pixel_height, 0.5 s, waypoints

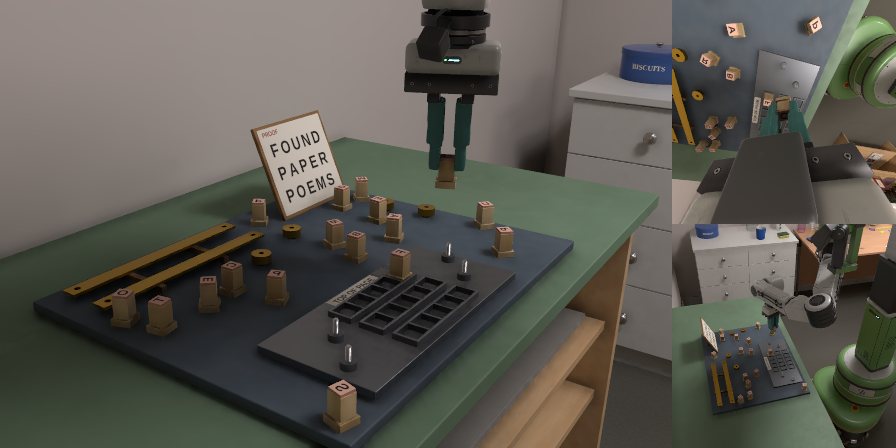R 122 223 778, 0 100 0, 98 0 -19, 16. Base. Camera 385, 0 36 93, 100 0 0

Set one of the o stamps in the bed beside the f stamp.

R390226098500548501484 B500500500
